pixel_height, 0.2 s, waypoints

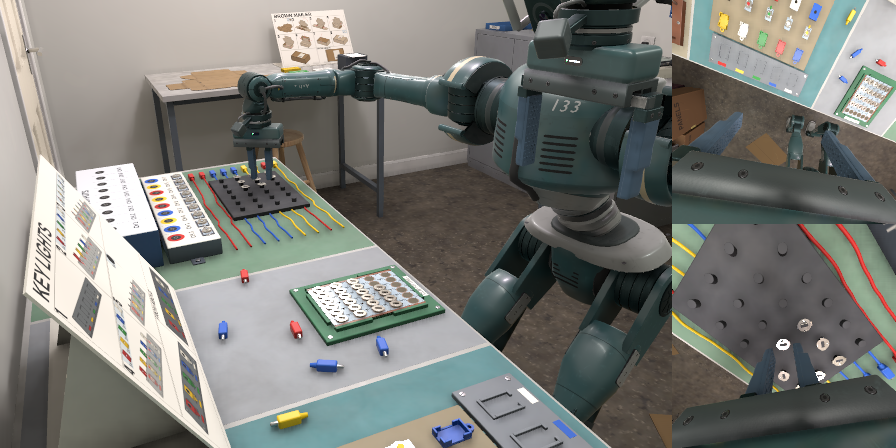R -191 458 1322, 0 100 1, -99 0 15, 26. L 233 193 553, 0 100 0, -54 0 84, 110. Base. Camera 501, -1 41 91, 100 3 0

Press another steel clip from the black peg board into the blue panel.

R261177032500500500500 L573167307 B500500500
